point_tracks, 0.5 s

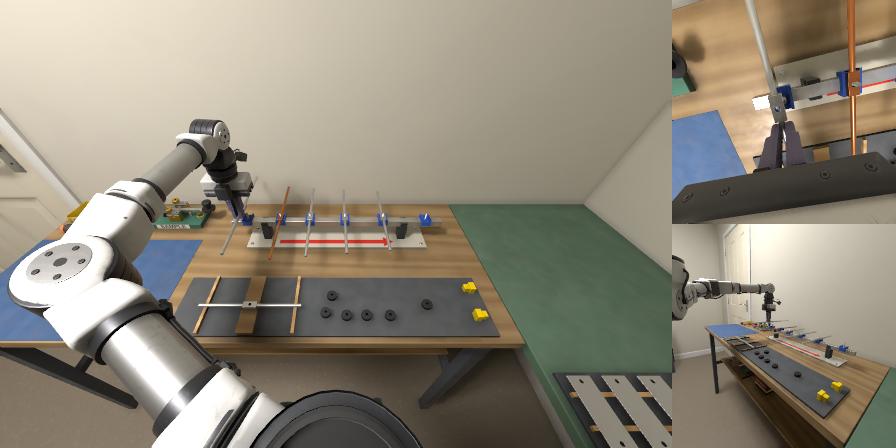R -276 -30 687, 1 74 67, 100 0 -1, 6. Base. Head 0 42. Camera 1367, 0 -74 -67
0: (224.1, 175.3, 0.607)
1: (232.7, 212.5, 0.687)
2: (242.1, 212.4, 0.687)
base: (0.000, 0.000, 0.000)
head: (0.002, 0.731)

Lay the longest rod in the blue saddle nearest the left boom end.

0: (229.1, 181.0, 0.619)
1: (238.1, 216.8, 0.700)
2: (245.1, 216.7, 0.700)
